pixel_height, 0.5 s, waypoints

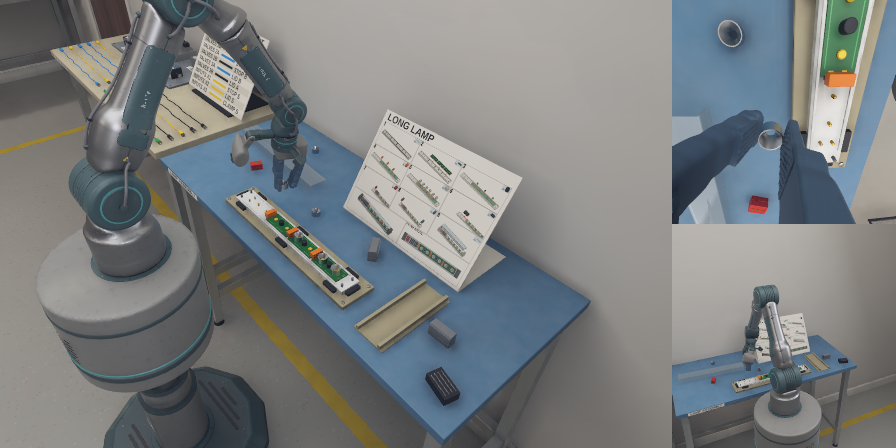R -148 777 1107, -14 99 7, -92 -11 -38, 23. Base. Camera 853, 1 64 77, 100 -1 0

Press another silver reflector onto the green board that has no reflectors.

R272211063498466500477 B500500500
